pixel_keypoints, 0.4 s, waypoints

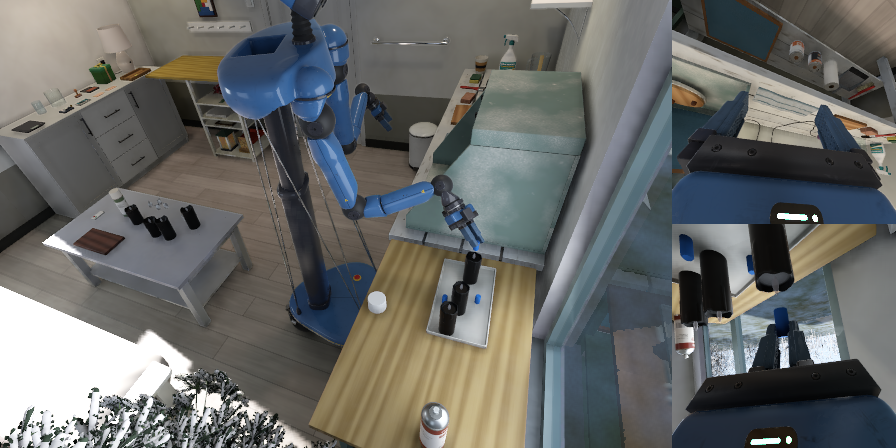R 473 60 1259, 50 86 -12, 84 -44 33, 17. L 278 -527 1968, 66 60 45, 11 -67 73, 94. Base. Camera 1993, -12 -74 -66

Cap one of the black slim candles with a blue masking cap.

R619480500635528502641522499 L538324500552342500551357500 B500500500
